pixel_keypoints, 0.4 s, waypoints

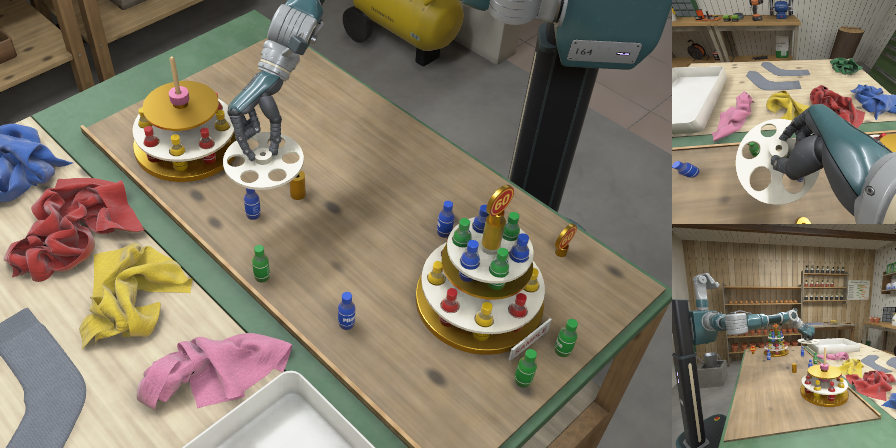R -135 -130 1438, 19 95 24, -94 25 -22, 15, tips 15 24 124, 16 63 126, 7 45 62, -10 43 56, -22 42 51. Base. Camera 1193, 0 -67 -74

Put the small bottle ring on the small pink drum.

R384227523399326519388328523t502517496i502483495m500500500r500500500l500500500 B500500500
